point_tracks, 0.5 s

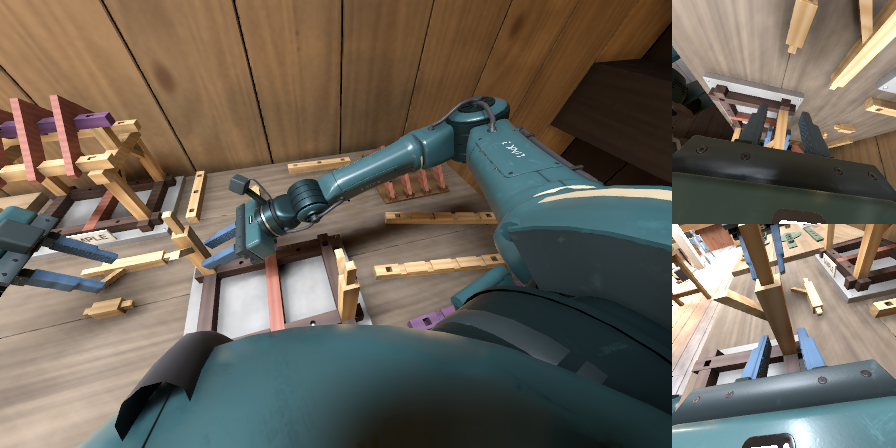R -233 53 421, -88 45 13, -27 -72 64, 38. L -384 76 364, 55 44 71, -26 -72 64, 44. Base. Head -30 48. Camera 443, 0 -67 -74
0: (264.9, 222.6, 0.405)
1: (209.8, 264.3, 0.403)
2: (212.4, 239.6, 0.440)
10: (-26.6, 242.3, 0.279)
11: (106.6, 254.0, 0.385)
12: (90.0, 287.8, 0.344)
base: (0.000, 0.000, 0.000)
head: (-0.522, 0.838)

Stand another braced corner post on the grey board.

0: (280.2, 205.1, 0.386)
1: (222.4, 250.2, 0.381)
2: (224.1, 223.2, 0.422)
10: (-8.9, 222.1, 0.343)
11: (101.3, 236.8, 0.449)
12: (86.8, 263.7, 0.407)
